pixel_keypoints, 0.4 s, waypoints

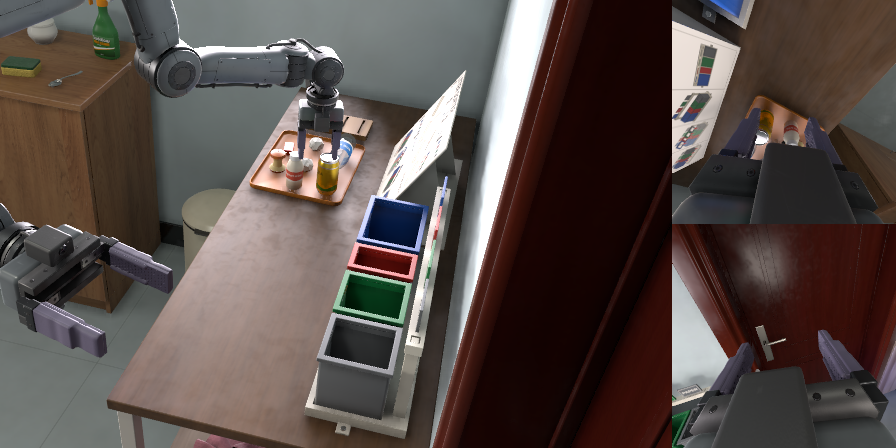R -206 83 719, 89 35 -28, -43 51 -74, 94. L -42 -163 1640, -8 80 59, -99 -1 -13, 65. Base. Camera 1797, 9 -80 -59

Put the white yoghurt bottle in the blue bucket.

R201557500 L463304561441373555478370562 B500500500
